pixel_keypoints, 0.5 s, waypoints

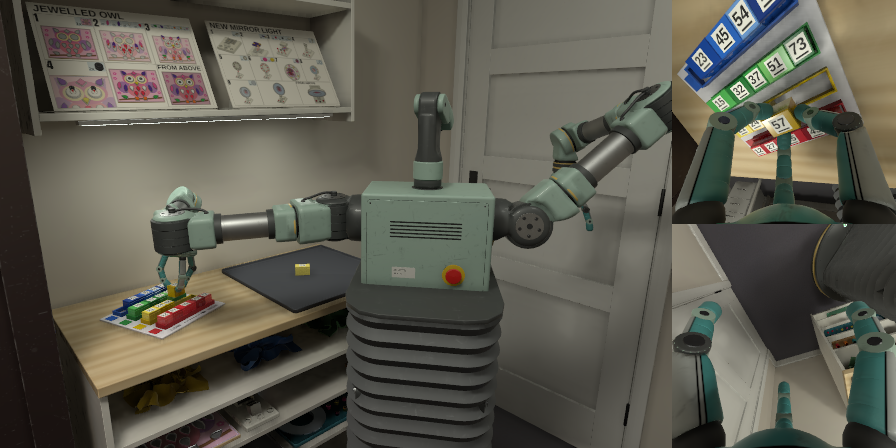R 625 4 1345, 1 97 25, -98 -4 19, 142, tips 0 -82 147, 71 41 147, -71 41 147. L -454 174 1366, -14 98 17, 50 -8 86, 29, tips 0 22 146, 20 -11 146, -19 -11 146. Base. Camera 584, -1 -97 -25

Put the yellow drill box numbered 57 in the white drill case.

R724438500750502500689499500 L346544505347603500338606509t500495498i491503497m508504497 B500500500
